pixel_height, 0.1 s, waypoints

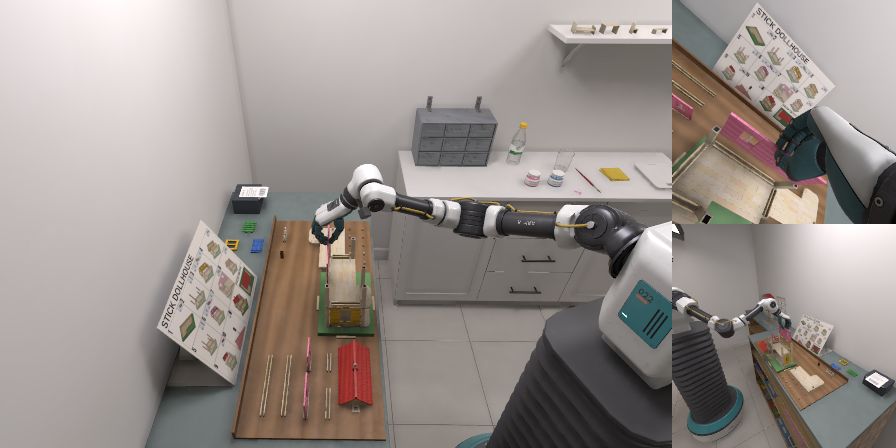R -18 823 931, -1 100 3, -100 0 -6, 0, tips 17 42 121, 22 58 122, 4 57 122, -12 67 122, -28 69 110. Base. Camera 1119, 0 63 77, 100 0 0

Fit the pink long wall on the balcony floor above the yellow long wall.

R328240292500500501499t500505498i499496500m500497499r500500500l500501500 B501500500
